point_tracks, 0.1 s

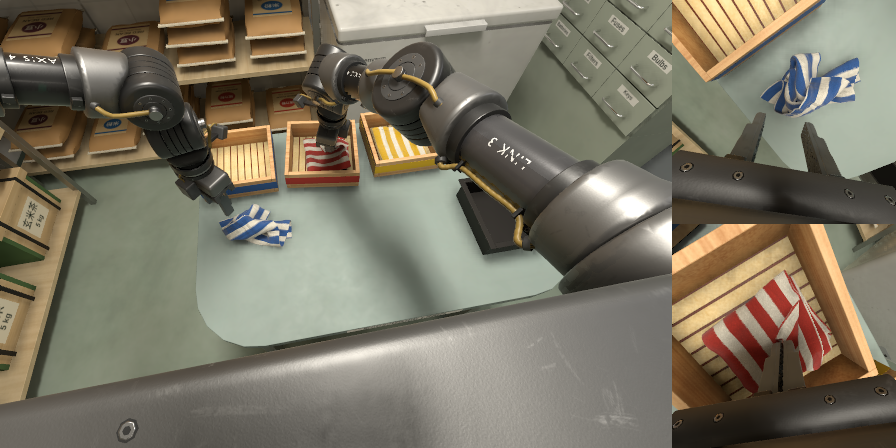R -18 -213 848, -6 30 95, 25 -92 30, 2. L -253 -44 667, 0 49 87, 82 50 -28, 45. Camera 681, 0 -49 -87
0: (330.4, 117.9, 0.734)
1: (327.5, 148.6, 0.845)
2: (329.5, 141.8, 0.852)
10: (196.1, 166.4, 0.563)
11: (228.7, 209.8, 0.658)
12: (207.1, 195.4, 0.676)

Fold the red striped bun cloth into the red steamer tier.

0: (332.8, 114.9, 0.730)
1: (329.6, 145.4, 0.841)
2: (331.7, 139.3, 0.847)
10: (196.2, 166.3, 0.562)
11: (228.7, 209.8, 0.658)
12: (207.2, 195.4, 0.676)
